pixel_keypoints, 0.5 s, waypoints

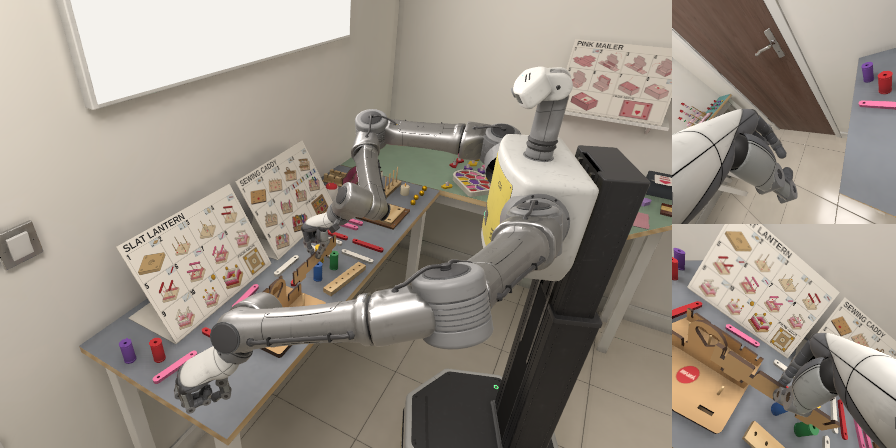R -60 86 1314, -1 85 53, -86 -29 43, 0, tips 17 42 133, 18 58 135, 7 48 68, -11 40 67. L -248 340 865, -2 85 53, 96 -13 25, 6, tips 17 -34 123, 18 -67 124, 7 -47 80, -11 -43 71. Base. Camera 1720, 2 -85 -52

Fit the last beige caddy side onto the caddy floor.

R464553432468608436461604436t503530485i506471484m500500500r500500500 L362698500377761499366764501t500500500i500501500m500500500r500500500 B500500500
